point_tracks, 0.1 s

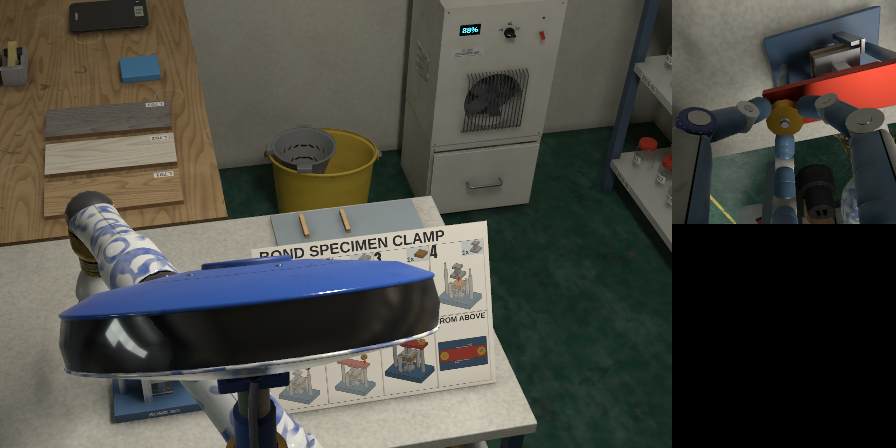R -370 178 1623, -1 76 65, 85 36 -40, 27, tips 0 -21 146, 19 10 147, -19 12 146. Base. Camera 1362, 2 -77 -64
0: (102.2, 277.7, 1.545)
1: (101.7, 324.3, 1.632)
2: (123.2, 335.7, 1.613)
3: (0.000, -0.021, 0.146)
4: (0.019, 0.010, 0.147)
5: (-0.019, 0.012, 0.146)
base: (0.000, 0.000, 0.000)

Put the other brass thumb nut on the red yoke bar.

0: (102.0, 277.8, 1.545)
1: (102.4, 323.1, 1.635)
2: (122.4, 337.2, 1.611)
3: (0.000, -0.022, 0.146)
4: (0.019, 0.011, 0.147)
5: (-0.021, 0.012, 0.146)
